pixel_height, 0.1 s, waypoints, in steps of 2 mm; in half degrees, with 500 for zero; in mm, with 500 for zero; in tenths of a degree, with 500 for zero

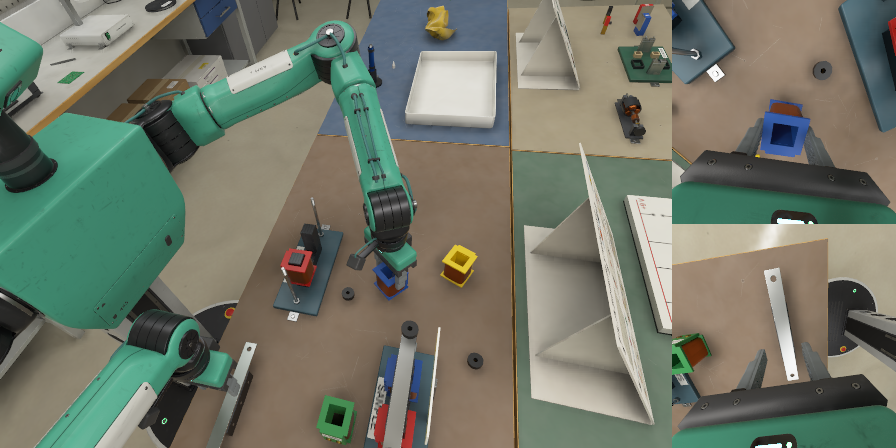R -303 682 221, 0 100 0, -97 0 22, 52. L 27 712 452, 0 100 1, -55 -1 84, 56. Base. Camera 1590, -10 76 64, 99 13 0

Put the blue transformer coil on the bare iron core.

R217384454501498500500 L374255461500453499489 B500500500
